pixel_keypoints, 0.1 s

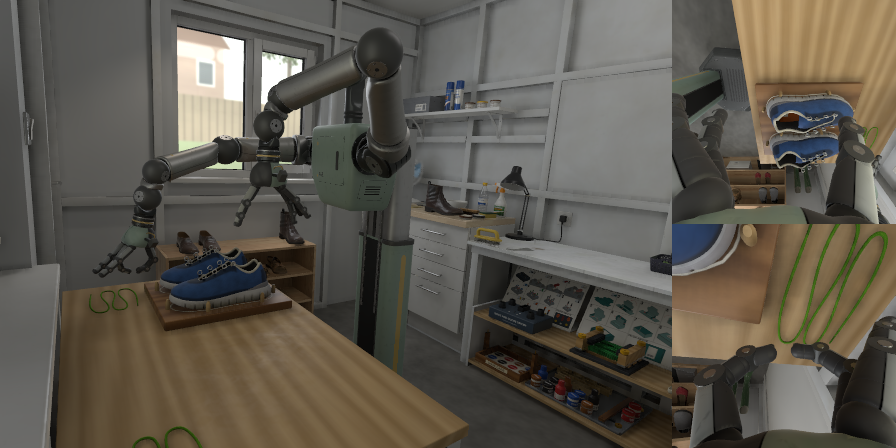R -606 147 1192, -22 97 8, -56 -6 -83, 14, tips 0 -17 129, 23 100 132, 0 15 131, -23 95 135. L -177 -12 1026, -5 99 16, -88 4 -47, 126, tips 0 76 145, 23 -102 129, 0 -74 146, -23 -102 129. Base. Camera 1216, 5 -98 -17

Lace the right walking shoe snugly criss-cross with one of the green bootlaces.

R307514500303571498295572504t500500500i500504496m500500500r500504496 L432422501403493501457490501t500500500i500500500m500500500r500500500 B503486510
